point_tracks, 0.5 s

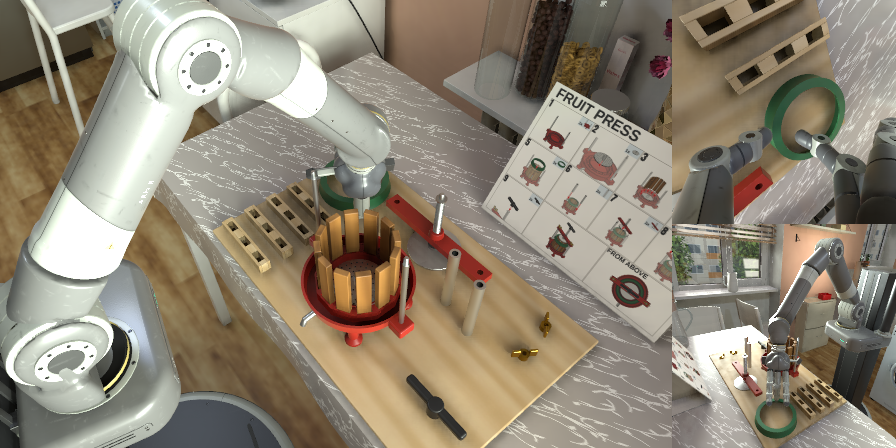R 47 -71 1147, 1 27 96, -10 -96 27, 30, tips 0 -28 175, 30 122 159, 0 25 178, -30 123 158. Camera 899, -5 -65 -76
0: (358.7, 169.6, 1.031)
1: (358.2, 201.0, 1.140)
2: (355.7, 179.1, 1.154)
3: (0.000, -0.028, 0.175)
4: (0.030, 0.122, 0.159)
5: (0.000, 0.025, 0.178)
6: (-0.030, 0.123, 0.158)

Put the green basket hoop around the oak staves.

0: (359.7, 179.9, 1.051)
1: (358.4, 206.2, 1.162)
2: (356.7, 191.1, 1.172)
3: (0.000, -0.021, 0.175)
4: (0.030, 0.125, 0.156)
5: (0.000, 0.016, 0.178)
6: (-0.030, 0.125, 0.157)
